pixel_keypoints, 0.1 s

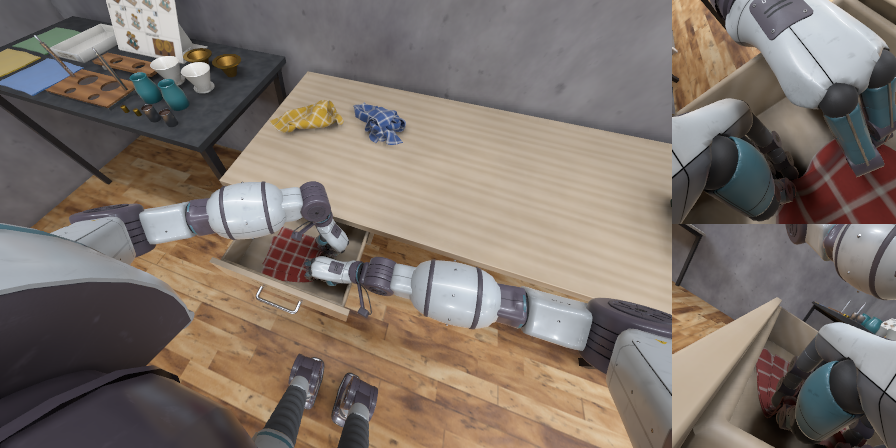R -71 176 755, -39 33 86, -85 -48 -20, 0, tips 16 52 151, 30 67 154, 5 70 155. L -40 88 807, -34 36 87, -88 -45 -15, 0, tips 23 -52 151, 33 -68 154, 6 -65 152. Base. Head 20 60. Camera 1429, 0 -50 -87

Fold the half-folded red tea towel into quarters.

R491568495484580499472572493t505483502i500514501m501512500 L499520501t504468484i496525488m500507496 B500500500
